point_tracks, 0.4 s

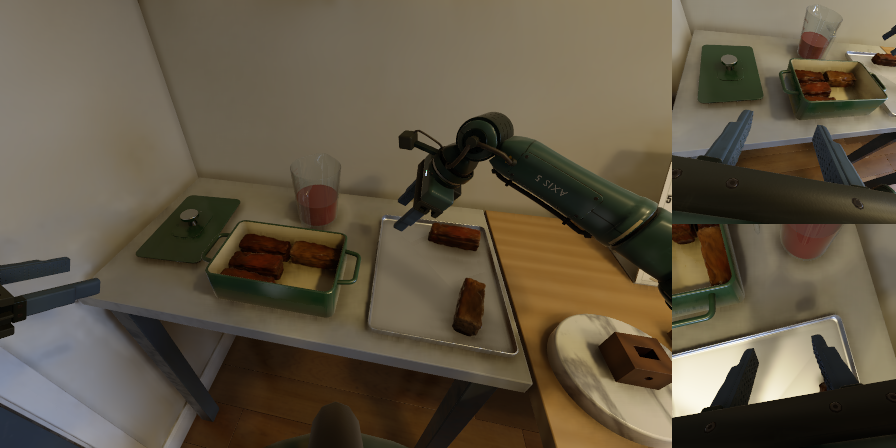R 134 -24 593, -39 49 78, 24 -76 60, 59. L -353 70 398, 43 -11 90, 87 32 -38, 65. Base. Head 0 40. Camera 1268, 0 -77 -64
0: (442.5, 173.4, 0.500)
1: (399.9, 225.9, 0.569)
2: (404.1, 196.9, 0.617)
10: (-79.2, 308.1, 0.290)
11: (89.1, 288.6, 0.381)
12: (55.2, 263.6, 0.414)
base: (0.000, 0.000, 0.000)
head: (-0.001, 0.697)

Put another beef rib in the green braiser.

0: (491.4, 165.6, 0.522)
1: (445.0, 220.2, 0.581)
2: (446.0, 193.9, 0.637)
